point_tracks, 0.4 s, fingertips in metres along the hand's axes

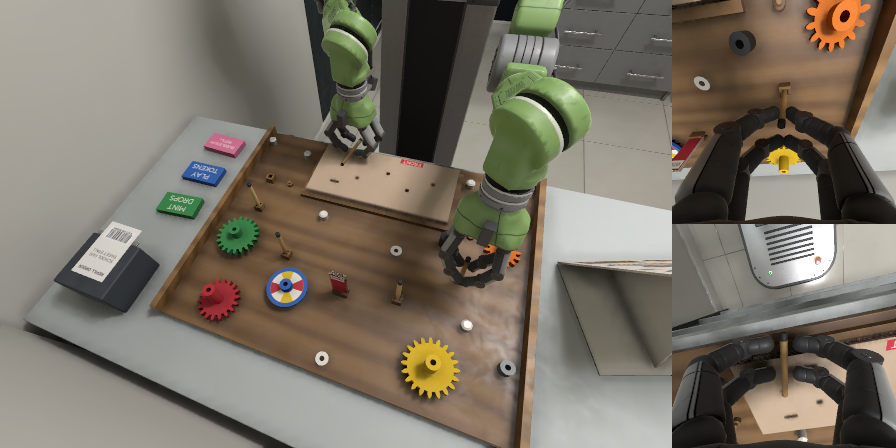R 46 -176 783, 9 54 83, 85 39 -35, 18, tips 18 -17 131, 18 17 130, -18 17 130, -18 -17 131. L 208 74 536, -3 72 69, 88 36 -33, 4, tips 18 8 147, 18 -12 147, -18 -7 146, -18 7 146. Base. Camera 596, -9 -54 -84
0: (352.0, 104.6, 0.682)
1: (347.5, 145.1, 0.789)
2: (361.6, 150.2, 0.776)
3 thumb: (0.018, -0.017, 0.131)
4 index: (0.018, 0.017, 0.130)
5 middle: (-0.018, 0.017, 0.130)
6 ring: (-0.018, -0.017, 0.131)
10: (491.8, 213.8, 0.453)
11: (472.5, 272.2, 0.532)
12: (457.5, 266.2, 0.540)
13 thumb: (0.018, 0.008, 0.147)
14 index: (0.018, -0.012, 0.147)
15 middle: (-0.018, -0.007, 0.146)
16 ring: (-0.018, 0.007, 0.146)
base: (0.000, 0.000, 0.000)

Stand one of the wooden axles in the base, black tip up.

0: (351.9, 104.6, 0.682)
1: (350.3, 146.1, 0.787)
2: (358.7, 149.2, 0.779)
3 thumb: (0.018, -0.010, 0.131)
4 index: (0.018, 0.008, 0.130)
5 middle: (-0.018, 0.008, 0.130)
6 ring: (-0.018, -0.008, 0.131)
10: (491.6, 213.9, 0.453)
11: (471.1, 271.8, 0.533)
12: (458.6, 266.8, 0.540)
13 thumb: (0.018, 0.003, 0.145)
14 index: (0.018, -0.005, 0.145)
15 middle: (-0.018, -0.004, 0.145)
16 ring: (-0.018, 0.004, 0.145)
